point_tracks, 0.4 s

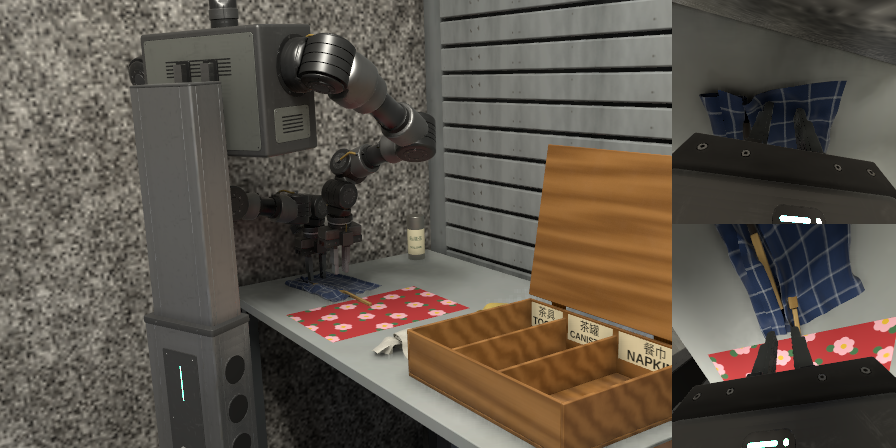R 11 120 2118, 1 96 28, 87 -15 47, 20. L -57 153 2320, 6 98 21, 87 -15 47, 30. Base. Camera 639, -6 -98 -21
0: (338.8, 224.9, 2.084)
1: (332.8, 268.7, 2.109)
2: (345.6, 266.1, 2.127)
10: (313.2, 235.0, 2.295)
11: (323.2, 272.9, 2.331)
12: (308.4, 275.9, 2.308)
base: (0.000, 0.000, 0.000)

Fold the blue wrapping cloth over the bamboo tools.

0: (337.6, 227.1, 2.085)
1: (331.6, 271.1, 2.107)
2: (345.3, 268.3, 2.128)
10: (312.6, 231.8, 2.292)
11: (322.6, 269.8, 2.329)
12: (307.8, 272.8, 2.305)
